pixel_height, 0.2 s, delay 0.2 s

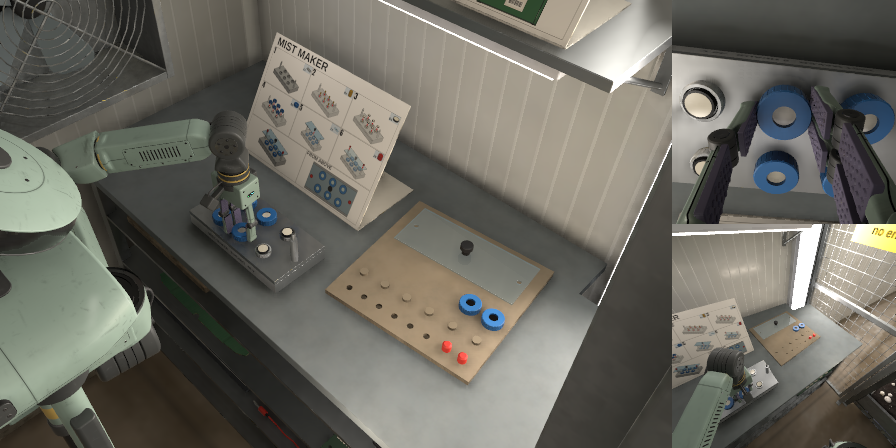R -201 1008 986, 0 100 0, -77 0 63, 42. Camera 1074, 0 71 70, 100 0 0

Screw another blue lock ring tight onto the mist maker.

R241226065500519500515
